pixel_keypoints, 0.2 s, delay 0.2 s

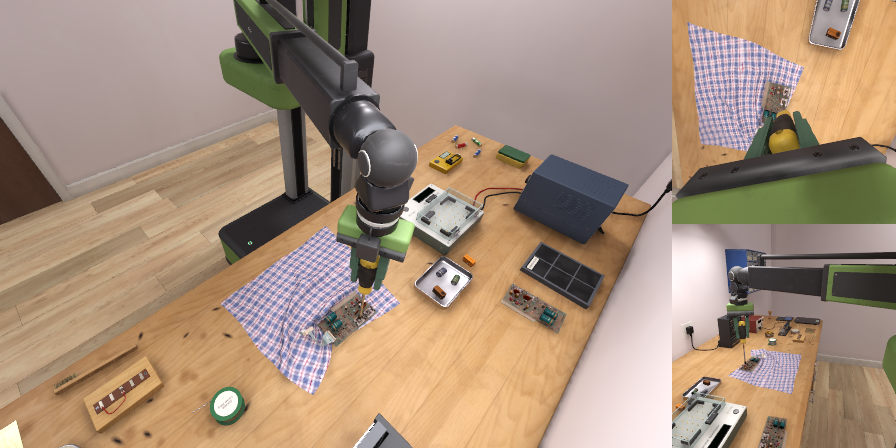R 57 98 594, -3 71 71, 93 29 -24, 33. Camera 646, 3 -71 -70

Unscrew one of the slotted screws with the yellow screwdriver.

R536512501524583483533576517
